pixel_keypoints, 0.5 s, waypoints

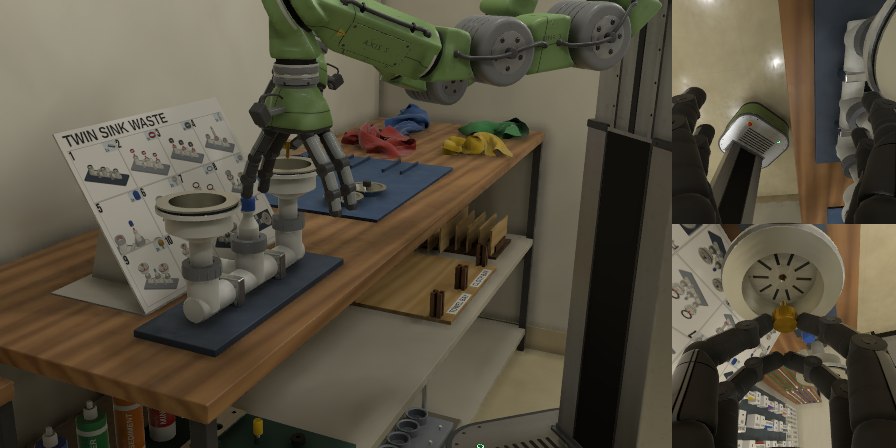R -90 -144 1271, -31 95 -1, 70 22 -68, 17, tips 19 -15 146, 18 18 146, -18 6 143, -18 -8 143. L -52 -39 1059, 0 95 31, -83 -18 53, 126, tips 18 74 147, 18 -74 147, -18 -74 147, -18 74 147. Base. Camera 492, 0 -95 -31

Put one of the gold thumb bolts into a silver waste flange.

R466271502439373498448376506t500509497i500487496m500497499r500503499 L460325501420444500505468500 B500500500
